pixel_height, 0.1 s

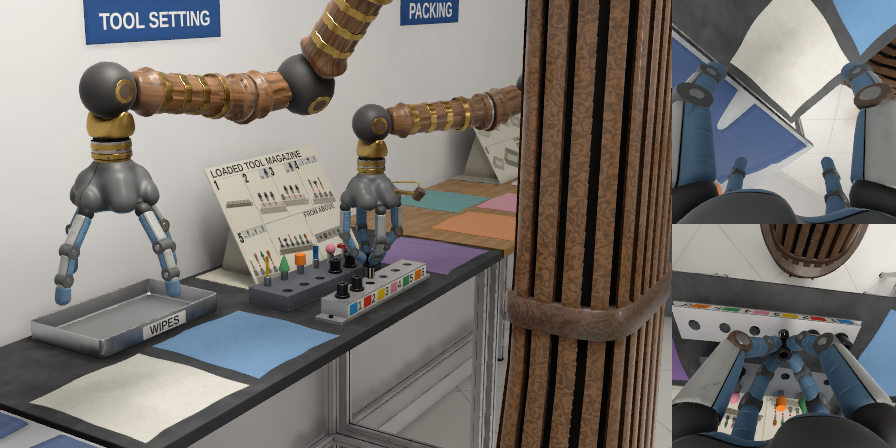R 72 543 1916, 0 100 0, -95 0 -32, 16, tips 0 -18 178, 18 0 178, 0 18 178, -18 0 179. L -332 417 1358, 0 100 0, 55 0 84, 195, tips 0 110 179, 110 0 179, 0 -110 179, -110 0 179. Base. Camera 648, 0 24 97, 100 0 0

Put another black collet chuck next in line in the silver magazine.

R370255101500500500485t500523485i464501474m498465474r537498473 L119274231500500500500 B500500500
